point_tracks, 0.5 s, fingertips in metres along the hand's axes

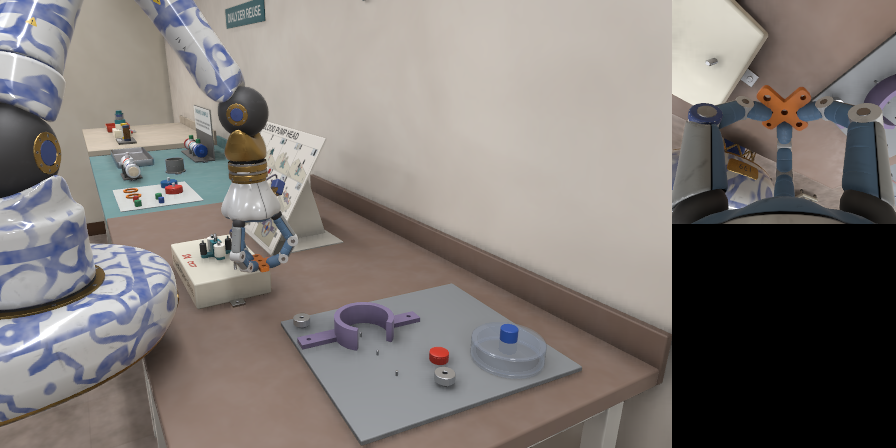R -131 72 827, 3 95 31, 62 23 -75, 21, tips 0 -23 133, 21 13 132, -7 5 133. Base. Camera 411, -2 -95 -31
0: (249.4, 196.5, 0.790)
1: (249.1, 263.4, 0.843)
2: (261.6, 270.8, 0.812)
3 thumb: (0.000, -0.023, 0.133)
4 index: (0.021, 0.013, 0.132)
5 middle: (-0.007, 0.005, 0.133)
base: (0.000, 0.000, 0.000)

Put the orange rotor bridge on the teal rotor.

0: (214.3, 171.8, 0.876)
1: (216.7, 234.9, 0.923)
2: (223.9, 238.5, 0.904)
3 thumb: (0.000, -0.020, 0.131)
4 index: (0.016, 0.010, 0.130)
5 middle: (-0.003, 0.002, 0.130)
